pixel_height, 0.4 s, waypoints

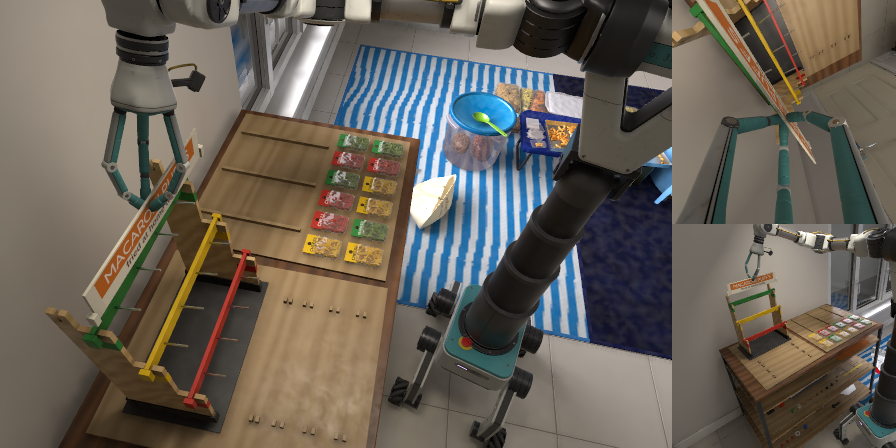R -256 520 442, -15 92 -35, 36 -28 -89, 0, tips 0 -5 199, 8 5 199, -5 2 199. Base. Camera 1020, 3 79 62, 100 -4 0

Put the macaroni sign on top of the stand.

R094194495500500501501t500509497i486492494m513493495 B500500500
